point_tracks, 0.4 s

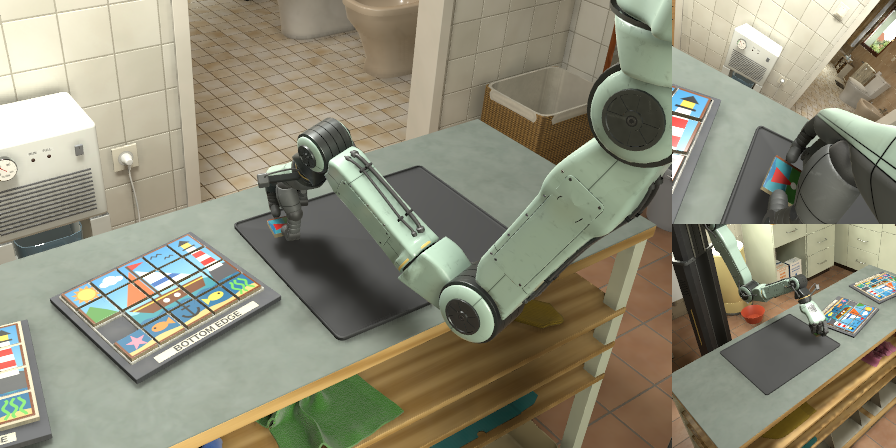R -99 4 1471, -8 83 55, -37 -54 76, 26, tips 23 26 129, 22 86 131, 8 54 76, -14 51 67. Base. Camera 891, 4 -82 -57
0: (284.3, 168.5, 1.405)
1: (285.3, 232.0, 1.454)
2: (277.5, 218.7, 1.488)
3: (0.023, 0.026, 0.129)
4: (0.022, 0.086, 0.131)
5: (0.008, 0.054, 0.076)
6: (-0.014, 0.051, 0.067)
base: (0.000, 0.000, 0.000)

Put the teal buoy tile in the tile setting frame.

0: (260.3, 178.9, 1.373)
1: (263.4, 241.0, 1.428)
2: (254.0, 233.2, 1.447)
3: (0.022, 0.035, 0.127)
4: (0.024, 0.078, 0.128)
5: (0.008, 0.053, 0.077)
6: (-0.014, 0.051, 0.068)
